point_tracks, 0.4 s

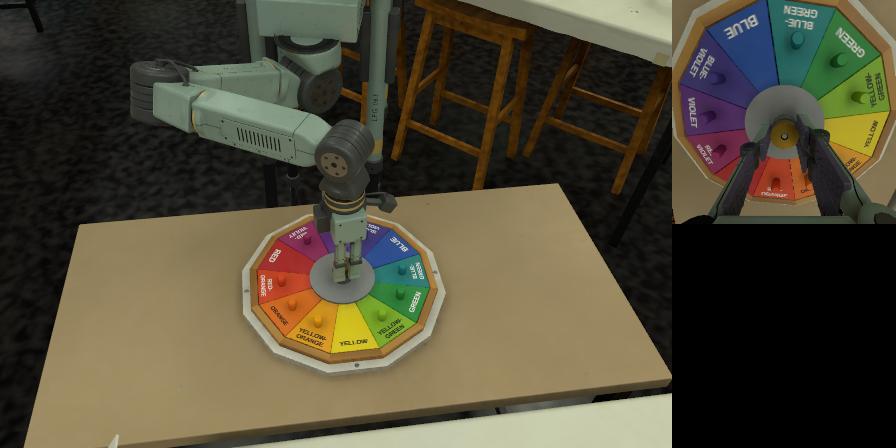R 13 66 1003, 0 70 72, 25 70 -67, 31. Base. Camera 830, 0 -70 -72
0: (343.0, 212.2, 0.917)
1: (338.6, 250.6, 1.021)
2: (346.2, 272.4, 0.986)
base: (0.000, 0.000, 0.000)

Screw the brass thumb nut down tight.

0: (342.4, 212.1, 0.917)
1: (340.1, 252.3, 1.018)
2: (343.6, 270.6, 0.989)
